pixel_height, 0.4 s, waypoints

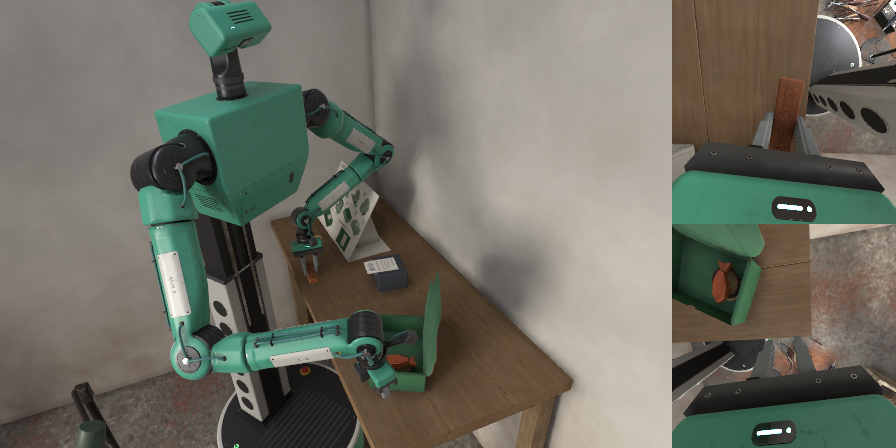R 30 838 688, 13 98 17, 41 10 -91, 28. L -181 949 1321, 4 98 -20, -97 -1 -23, 31. Base. Camera 1016, -5 50 87, 100 9 0

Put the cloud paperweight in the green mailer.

R381385178 L318263125500481499469 B500500500
